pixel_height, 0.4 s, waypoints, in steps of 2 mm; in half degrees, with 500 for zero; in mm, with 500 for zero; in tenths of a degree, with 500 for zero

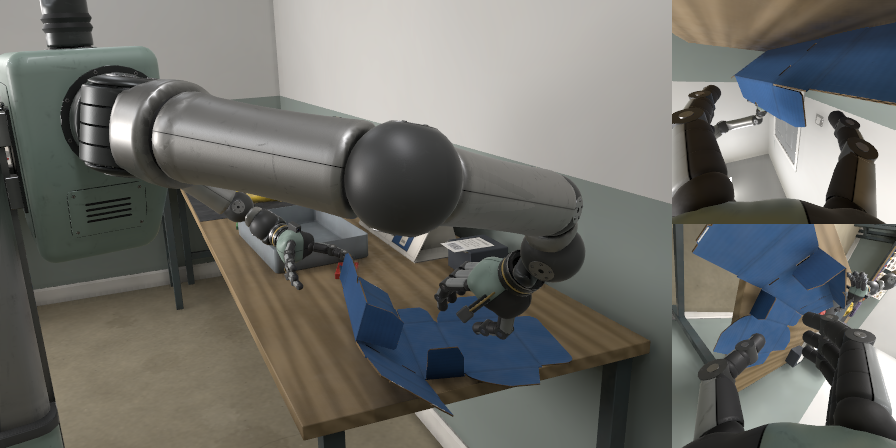R 186 422 901, -31 65 69, -60 -70 39, 44, tips 0 -32 145, 23 29 147, 0 30 147, -23 29 147. L -47 483 1298, 64 21 -74, 76 -3 65, 126, tips 0 64 146, 23 -76 145, 0 -86 139, -23 -90 137. Base. Camera 1425, -1 29 96, 100 5 0

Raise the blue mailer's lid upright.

R427280516481466485492t500507499i500496499m500496499r500496499 L337257470477492523482t500492499i500516502m500519508r500518510
